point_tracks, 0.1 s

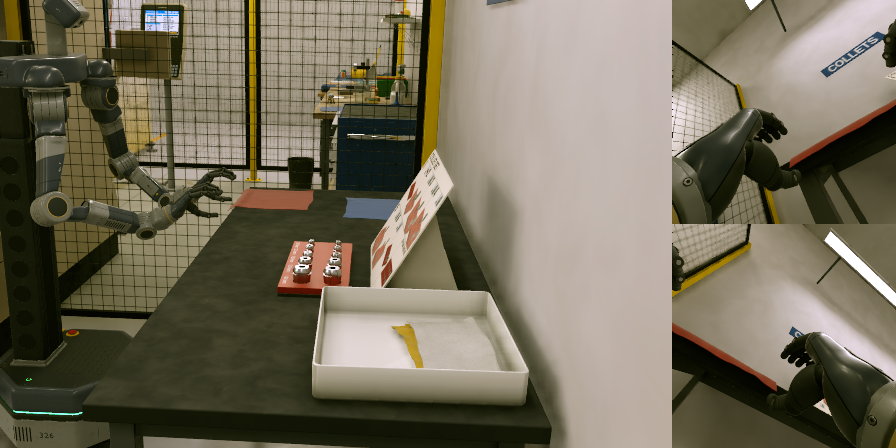R -380 -66 2221, 98 19 10, 20 -94 -26, 61, tips 15 9 124, 21 84 125, 4 85 125, -13 85 122, -27 87 109. L -371 -125 2434, 97 23 -8, -20 94 29, 60, tips 15 -9 124, 21 -84 125, 4 -84 125, -13 -85 122, -27 -87 109. Base. Camera 554, 2 -96 -27
0: (177.6, 195.0, 2.209)
1: (213.3, 214.2, 2.231)
2: (217.4, 190.0, 2.210)
3: (0.015, 0.009, 0.124)
4: (0.021, 0.084, 0.125)
5: (0.004, 0.085, 0.125)
6: (-0.013, 0.085, 0.122)
7: (-0.027, 0.087, 0.109)
10: (195.7, 179.4, 2.443)
11: (226.8, 198.1, 2.445)
12: (230.4, 176.2, 2.422)
13: (0.015, -0.009, 0.124)
14: (0.021, -0.084, 0.125)
15: (0.004, -0.084, 0.125)
16: (-0.013, -0.085, 0.122)
17: (-0.027, -0.087, 0.109)
base: (0.000, 0.000, 0.000)

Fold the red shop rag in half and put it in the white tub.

0: (181.2, 195.9, 2.210)
1: (216.8, 215.2, 2.231)
2: (221.0, 191.1, 2.211)
3: (0.015, 0.008, 0.124)
4: (0.021, 0.085, 0.125)
5: (0.004, 0.084, 0.125)
10: (198.9, 180.0, 2.443)
11: (230.0, 198.9, 2.446)
12: (233.7, 176.9, 2.423)
16: (-0.013, -0.084, 0.122)
